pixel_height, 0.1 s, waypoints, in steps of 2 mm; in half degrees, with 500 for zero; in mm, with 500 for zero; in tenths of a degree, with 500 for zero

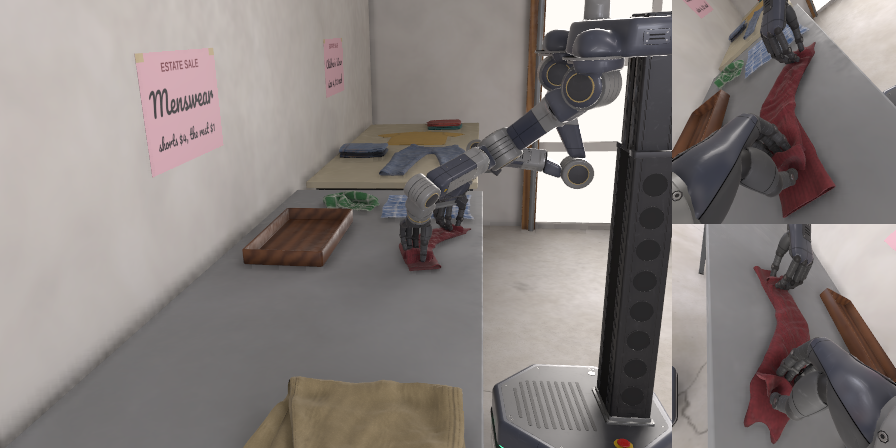R 331 572 1768, -2 100 -1, -79 -3 -61, 24, tips 15 27 125, 21 66 126, 4 66 125, -13 67 122, -27 69 109. L 202 571 1524, 0 100 3, 0 3 -100, 24, tips 15 -27 124, 21 -67 125, 4 -66 125, -13 -67 122, -27 -69 109. Base. Camera 1357, -2 30 95, 100 5 0

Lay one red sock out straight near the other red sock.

R453224392500499500510t500494500i500506500m500506500r500506500l500506500 L421253392499502500510t500506500i500495500m500494500r500494500l500494500 B500500500
